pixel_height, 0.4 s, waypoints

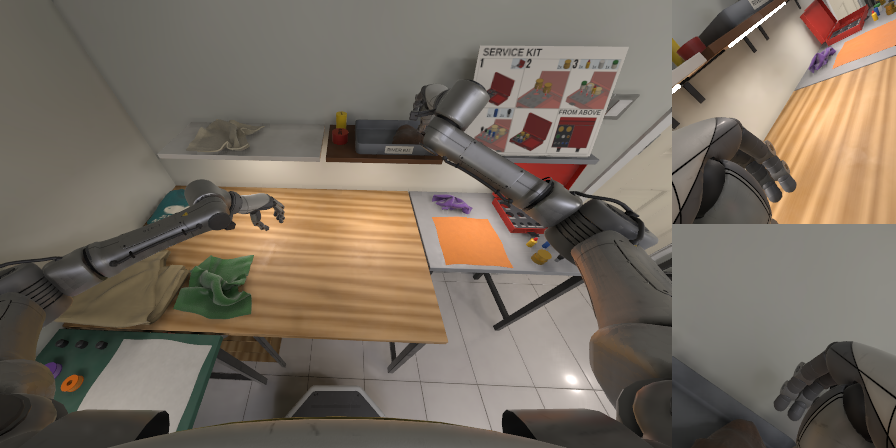R 253 297 693, 2 84 53, 3 -54 84, 48, tips 13 19 134, 25 83 136, 6 83 135, -11 83 131. L -213 564 506, 13 98 11, -75 17 -64, 35, tips 14 -25 134, 25 -76 135, 6 -77 135, -11 -77 132. Base. Head 0 48. Camera 737, 0 75 66, 100 0 0

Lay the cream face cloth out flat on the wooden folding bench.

R423105483486500501500t500500500i500500500m500501499r500500500 L272222173500500500499t500500500i500500500m500500500 B500500500
